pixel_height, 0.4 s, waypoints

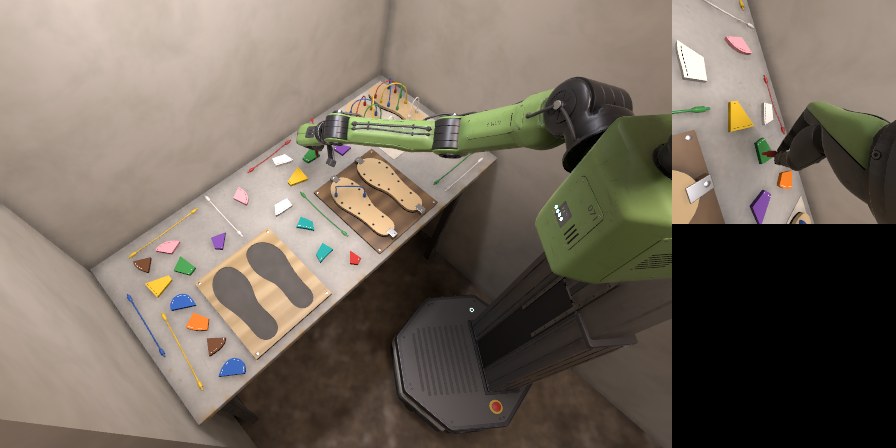R -53 1000 833, 20 90 39, -95 7 32, 0, tips 15 38 125, 16 53 126, 6 45 66, -10 42 59. Base. Camera 1105, 1 87 49, 100 -1 0

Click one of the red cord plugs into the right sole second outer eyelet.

R314147106500500499500t500511497i502489497m500500499r500500501 B500500500
